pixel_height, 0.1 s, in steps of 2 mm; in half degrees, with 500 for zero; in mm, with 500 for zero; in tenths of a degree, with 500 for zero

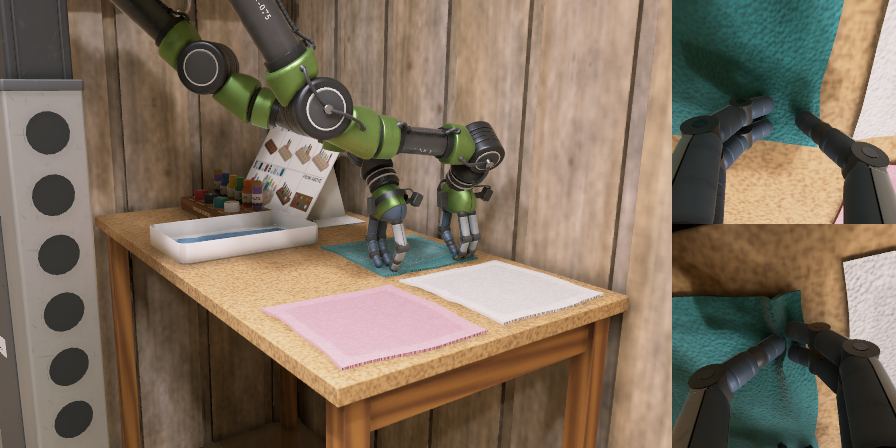R 255 349 1272, 6 100 1, 48 -2 -87, 1, tips 0 -8 143, 12 9 145, -12 10 145. L 105 347 1189, 4 100 3, 49 1 -87, 18, tips 0 19 146, 12 -17 147, -12 -17 147. Base. Camera 1167, 0 22 97, 100 -1 0

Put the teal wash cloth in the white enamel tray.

R456252407500500500499t500510495i500491497m500490496 L387261409500500501509t500505501i500498501m500492502 B500500500
